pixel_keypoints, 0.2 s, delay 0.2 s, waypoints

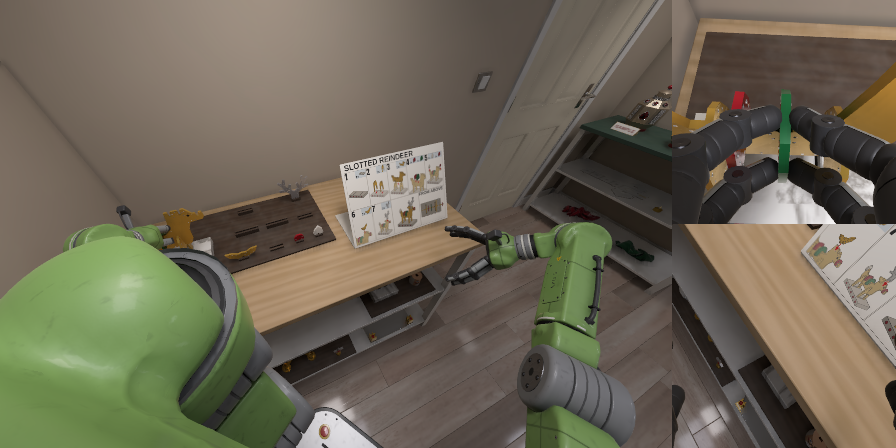R 329 86 668, -70 20 68, 19 -87 45, 126, tips 18 -74 147, 18 74 147, -18 74 147, -18 -74 147. L -519 42 692, -28 0 96, 92 -30 27, 3, tips 18 10 146, 18 -9 147, -18 -10 146, -18 9 147. Base. Head 33 45. Camera 675, 0 -71 -71

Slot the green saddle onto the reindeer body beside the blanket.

R665535501615581501614509501 L301524494328517496316522493t500501499i500498499m500499499r500501499 B499500500
